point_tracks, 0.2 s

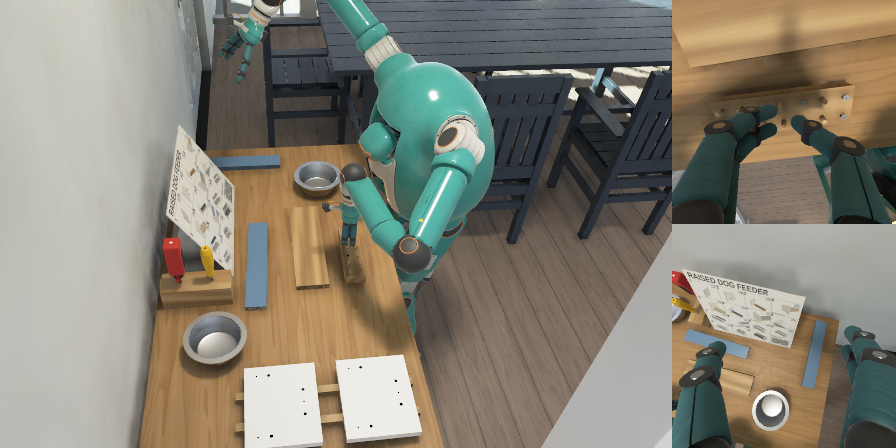R -300 -458 1657, -55 73 41, -40 -66 64, 126, tips 0 -75 146, 12 74 147, -12 74 147. L 39 39 1714, -4 72 69, 7 -69 72, 15, tips 0 16 145, 12 -16 147, -12 -15 146. Base. Camera 1283, 4 -73 -68
0: (251.3, 28.6, 1.608)
1: (238.4, 77.1, 1.610)
2: (224.1, 52.9, 1.703)
3: (0.000, -0.075, 0.146)
4: (0.012, 0.074, 0.147)
5: (-0.012, 0.074, 0.147)
10: (350.2, 206.3, 1.632)
11: (348.4, 232.1, 1.727)
12: (347.7, 240.3, 1.702)
13: (0.000, 0.016, 0.145)
14: (0.012, -0.016, 0.147)
15: (-0.012, -0.015, 0.146)
base: (0.000, 0.000, 0.000)

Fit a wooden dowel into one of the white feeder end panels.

10: (350.4, 211.8, 1.642)
11: (348.5, 237.1, 1.737)
12: (347.8, 245.4, 1.712)
13: (0.000, 0.017, 0.146)
14: (0.012, -0.016, 0.146)
15: (-0.012, -0.016, 0.146)
